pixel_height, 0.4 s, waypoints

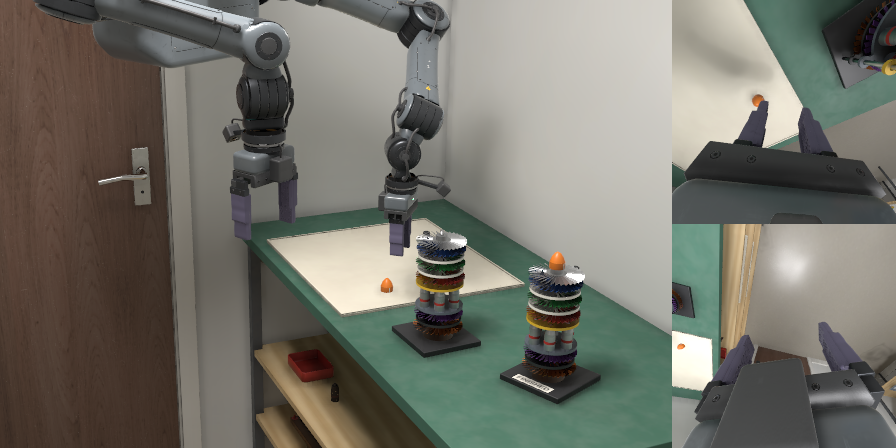R -111 537 1535, 0 100 0, -63 0 -78, 94. L 140 756 2016, 0 100 0, -32 0 -95, 44. Base. Camera 893, 0 33 94, 100 0 0

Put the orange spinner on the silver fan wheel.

R265222356 L386269055500448500500 B500500500
